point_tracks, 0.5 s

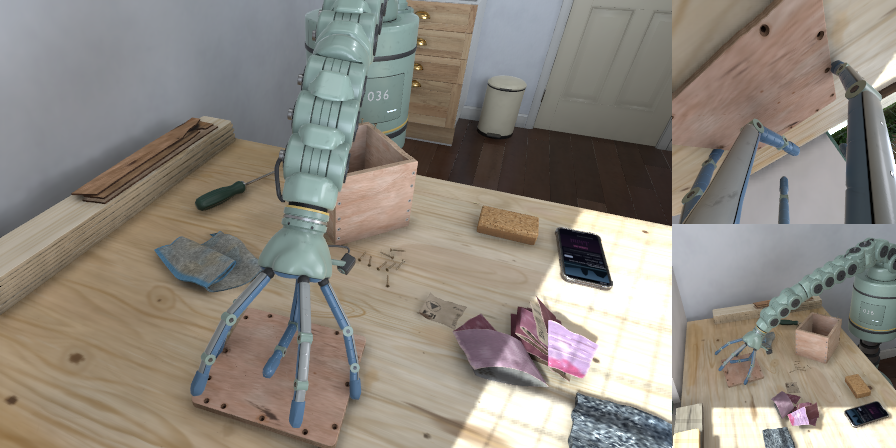R -81 200 528, -19 98 -4, -22 -8 -97, 139, tips 0 26 169, 102 -33 189, 59 81 192, -59 81 192, -101 -33 189. Camera 1261, 1 -80 -60
0: (290.7, 286.7, 0.533)
1: (291.8, 363.3, 0.605)
2: (245.8, 399.1, 0.451)
3: (0.000, 0.026, 0.169)
4: (0.102, -0.033, 0.189)
5: (0.059, 0.081, 0.192)
6: (-0.059, 0.081, 0.192)
7: (-0.101, -0.033, 0.189)

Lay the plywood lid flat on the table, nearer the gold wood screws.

0: (289.0, 291.7, 0.532)
1: (288.2, 372.4, 0.597)
2: (242.0, 402.9, 0.444)
4: (0.103, -0.033, 0.187)
5: (0.058, 0.079, 0.192)
6: (-0.058, 0.079, 0.192)
7: (-0.102, -0.033, 0.188)
